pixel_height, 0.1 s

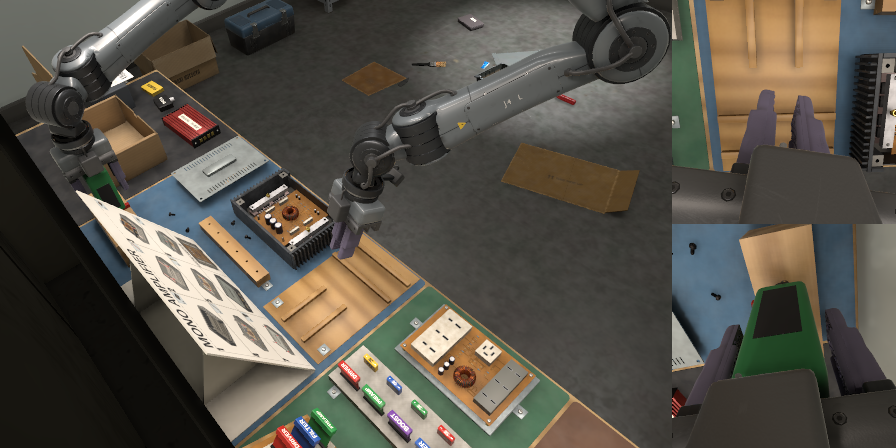R -509 709 741, 0 100 0, -78 0 -63, 64. L -36 735 595, -29 94 -17, -51 0 86, 17. Base. Camera 868, -5 75 66, 100 7 0

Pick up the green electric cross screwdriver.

R104190160500500500460 L341246133500500500500
